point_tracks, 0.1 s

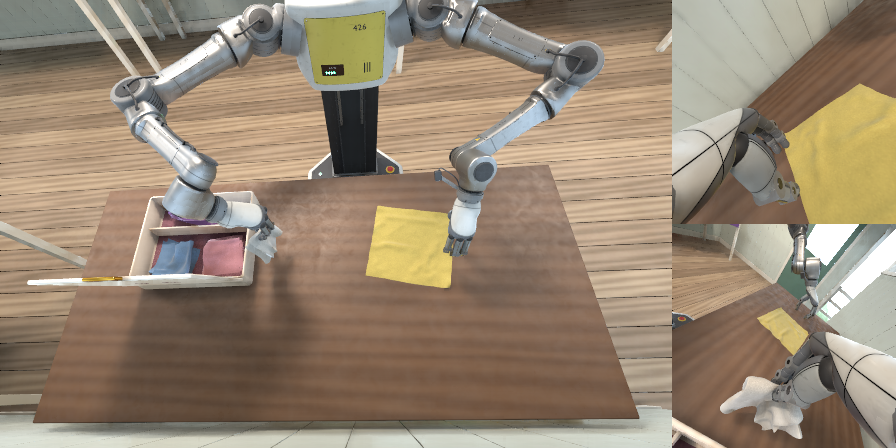R -207 13 918, 9 44 89, 100 -6 -8, 0, tips 17 40 136, 27 54 136, 7 58 137, -11 52 132. L 331 42 967, 8 44 90, 18 -89 42, 53, tips 13 -16 134, 25 -85 135, 6 -85 135, -11 -86 131. Base. Camera 999, -9 -44 -89
0: (245.5, 206.4, 0.811)
1: (256.5, 227.7, 0.919)
2: (263.6, 227.3, 0.918)
3: (0.017, 0.040, 0.136)
4: (0.027, 0.054, 0.136)
5: (0.007, 0.058, 0.137)
6: (-0.011, 0.052, 0.132)
10: (459.1, 219.1, 0.860)
11: (449.2, 226.3, 0.983)
12: (448.2, 249.2, 0.952)
13: (0.013, -0.016, 0.134)
14: (0.025, -0.085, 0.135)
15: (0.006, -0.085, 0.135)
16: (-0.011, -0.086, 0.131)
base: (0.000, 0.000, 0.000)

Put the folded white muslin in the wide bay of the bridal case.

0: (238.8, 207.4, 0.815)
1: (251.0, 228.4, 0.923)
2: (258.0, 228.0, 0.921)
3: (0.021, 0.069, 0.125)
4: (0.022, 0.040, 0.130)
5: (0.006, 0.049, 0.132)
10: (459.1, 219.1, 0.860)
11: (449.1, 226.3, 0.983)
12: (448.2, 249.2, 0.952)
16: (-0.011, -0.087, 0.131)
